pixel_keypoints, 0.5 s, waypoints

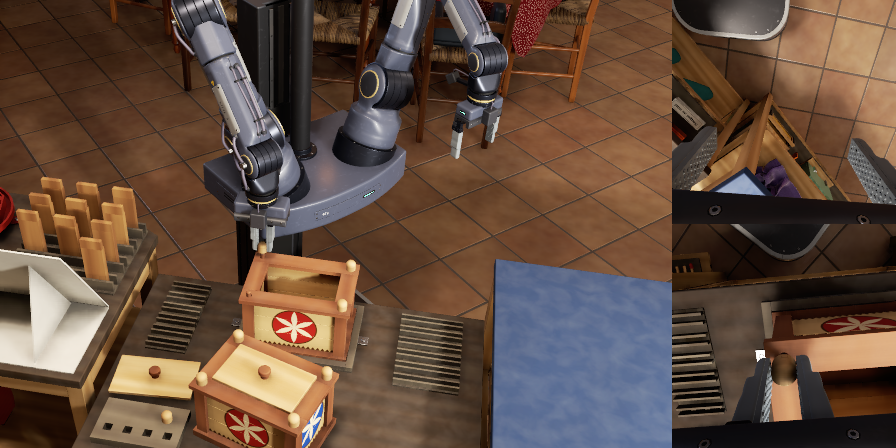R -159 44 1818, -4 79 62, 99 13 -10, 20. L 326 -190 1994, -5 79 62, 77 -36 52, 110. Base. Camera 1350, 4 -79 -62

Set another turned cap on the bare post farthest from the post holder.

R426464500421530499430531500 L642314500 B500500501
